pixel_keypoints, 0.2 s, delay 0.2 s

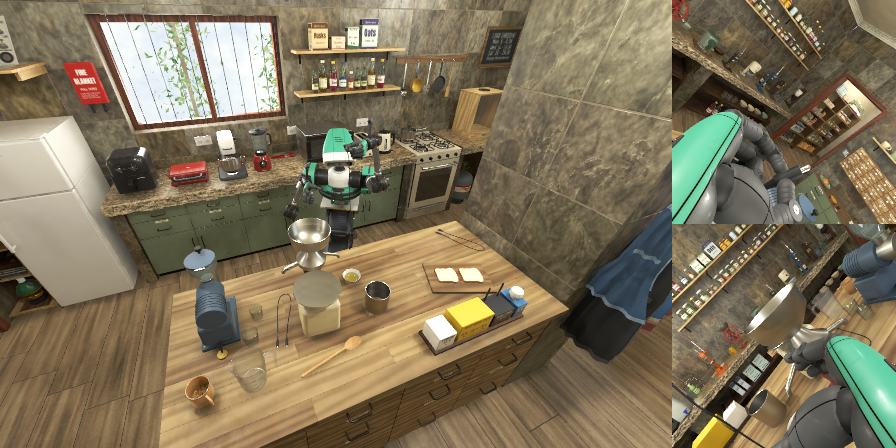R -99 -173 1622, 81 43 -41, -58 45 -68, 96, tips 15 -12 123, 21 106 124, 4 106 125, -13 107 122, -28 104 102. L 36 -344 1287, -96 21 -20, -28 -52 80, 0, tips 18 -36 106, 19 -56 108, 6 -45 62, -10 -43 56, -22 -42 51. Base. Camera 1155, 0 -81 -58

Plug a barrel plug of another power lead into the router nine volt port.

R466443500 L540367526515369525517371526t501491495i502509494m500499499r500500500l500500499 B500500500
